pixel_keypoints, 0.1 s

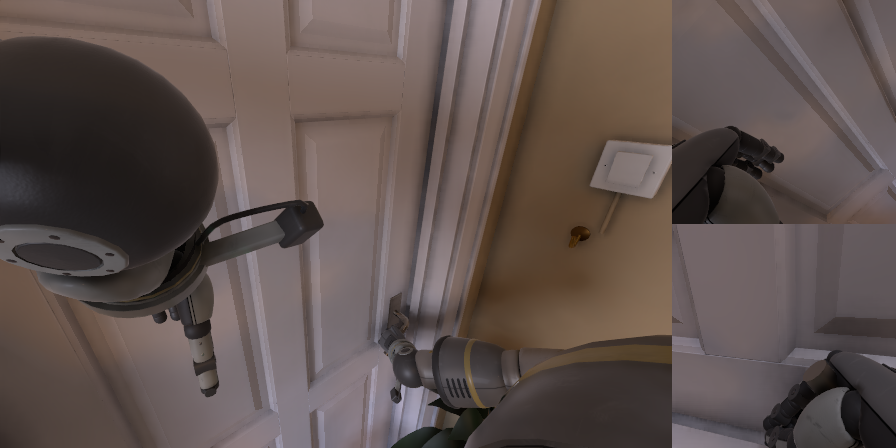R 172 338 770, 51 40 76, -67 -38 64, 0, tips 12 33 104, 18 40 105, 3 39 105, -10 38 102, -23 54 92. L -125 102 249, 0 91 42, 57 35 -74, 81, tips 13 10 103, 18 -89 104, 3 -90 105, -11 -90 102, -24 -88 86. Camera 1440, 0 -91 -42

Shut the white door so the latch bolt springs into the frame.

R549683485569693484563685485t500503499i500500500m500499500r500500500l500500500 L326484506374732506351621504
